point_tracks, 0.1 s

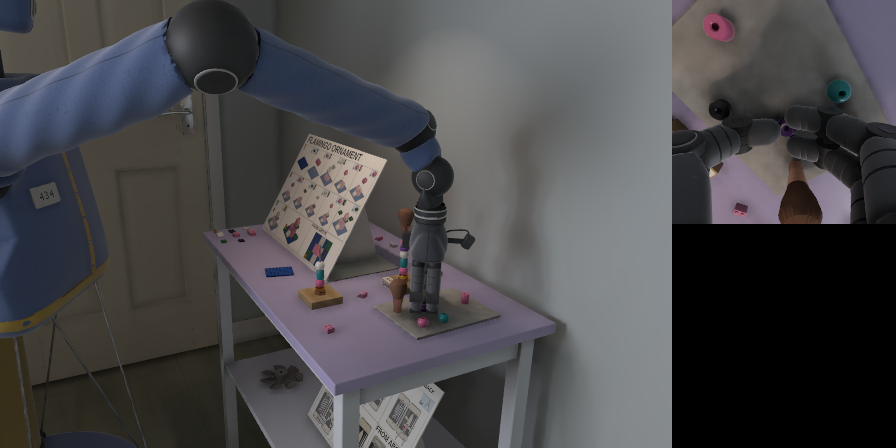R 175 163 1128, -1 95 31, -19 30 -93, 4, tips 0 -15 159, 15 10 160, -15 14 161. Base. Camera 508, 0 -95 -30
0: (427.1, 248.7, 1.091)
1: (423.9, 303.1, 1.139)
2: (423.3, 308.4, 1.117)
3: (0.000, -0.015, 0.159)
4: (0.015, 0.010, 0.160)
5: (-0.015, 0.014, 0.161)
base: (0.000, 0.000, 0.000)

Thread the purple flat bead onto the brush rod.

0: (427.4, 244.1, 1.088)
1: (424.1, 299.2, 1.134)
2: (423.6, 303.6, 1.115)
3: (0.000, -0.011, 0.157)
4: (0.015, 0.009, 0.159)
5: (-0.015, 0.009, 0.159)
